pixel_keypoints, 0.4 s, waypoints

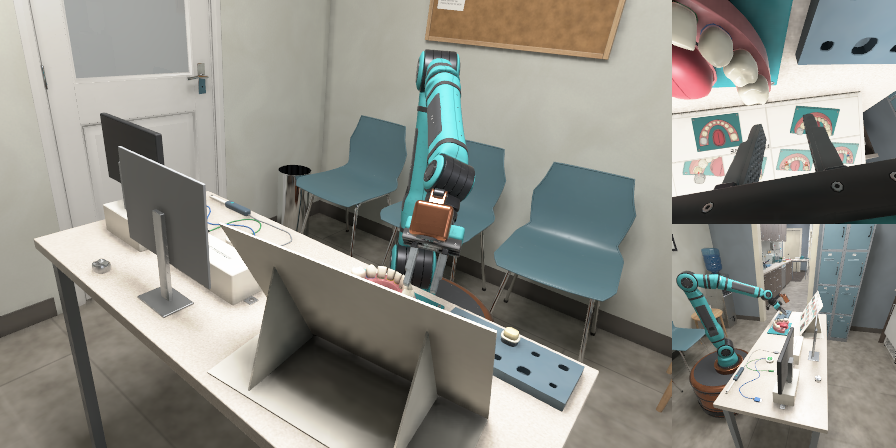R 161 112 879, -31 91 -28, 93 22 -31, 40. Base. Camera 569, 7 -91 -42

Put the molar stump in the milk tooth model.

R615504492609595466639593499
